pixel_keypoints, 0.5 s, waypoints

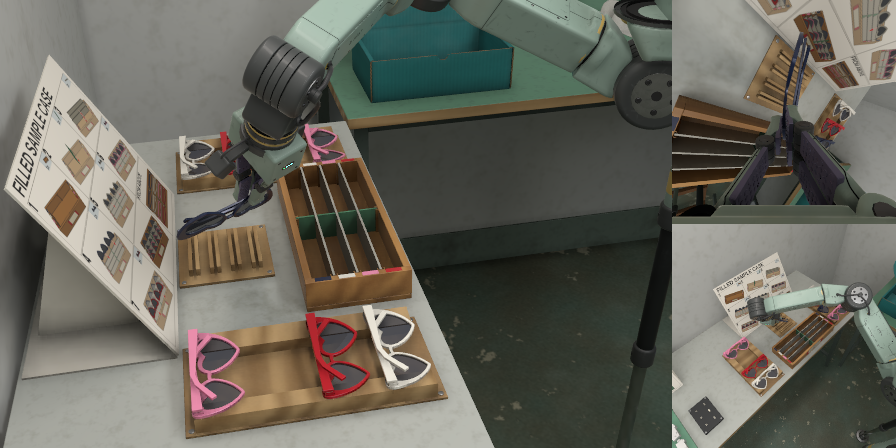R -110 -45 1123, -22 47 86, -63 -74 24, 4. Base. Camera 693, -3 -85 -52

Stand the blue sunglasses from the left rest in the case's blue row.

R453324533447434514435428511 B500500500
